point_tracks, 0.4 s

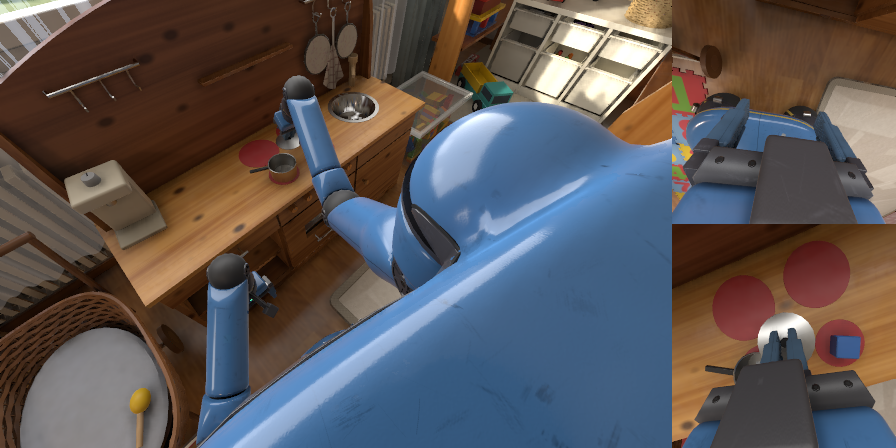R -156 -293 884, -29 14 95, 82 -48 32, 12. L -213 219 728, 0 55 83, 70 -59 39, 94. Camera 1181, 0 -55 -83
0: (292.1, 113.5, 0.770)
1: (282.5, 134.6, 0.879)
2: (291.3, 130.8, 0.889)
10: (242.4, 289.5, 0.628)
11: (272.0, 290.5, 0.751)
12: (237.1, 320.9, 0.706)

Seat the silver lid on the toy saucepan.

0: (284.1, 130.9, 0.733)
1: (276.7, 150.0, 0.843)
2: (282.7, 147.3, 0.850)
10: (242.3, 289.6, 0.628)
11: (272.0, 290.5, 0.750)
12: (237.0, 320.9, 0.706)
